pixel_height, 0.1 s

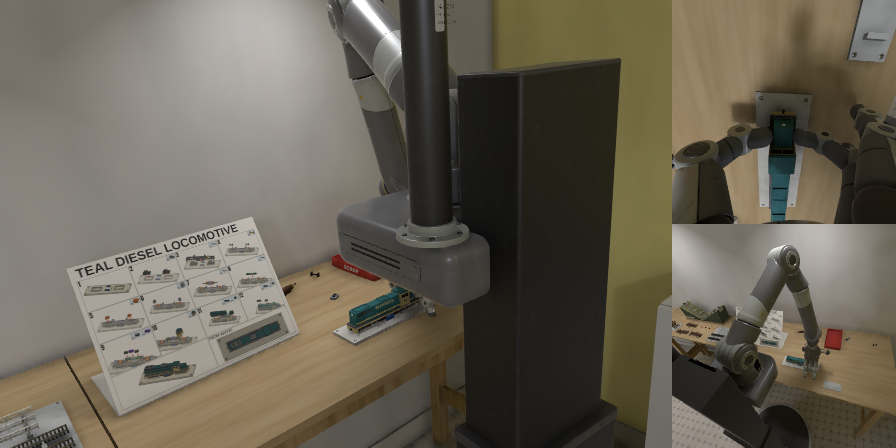R 133 558 1198, 2 100 -2, 62 -3 -79, 25, tips 0 -26 156, 30 95 176, 0 22 159, -30 95 176. Base. Camera 596, -3 29 96, 100 9 0

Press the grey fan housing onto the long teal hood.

R409289050500500500502t500499500i500509495m500502500r500508495 B500500500
